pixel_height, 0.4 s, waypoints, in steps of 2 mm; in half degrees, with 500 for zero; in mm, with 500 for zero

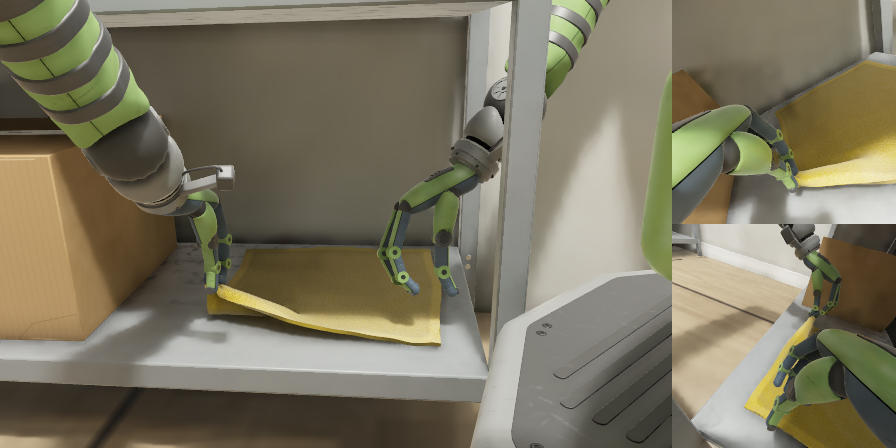R 113 296 649, -3 95 -31, -100 -2 1, 32, tips 14 17 146, 24 65 144, 6 63 143. L -169 295 681, 6 99 14, -6 15 -99, 0, tips 14 -32 146, 23 -46 143, 6 -48 144. Camera 498, -1 31 95, 100 3 0

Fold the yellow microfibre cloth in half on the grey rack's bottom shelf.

R432305091485509497503t501499500i499502500m500504500 L212277101t502484499i498507496m500505497
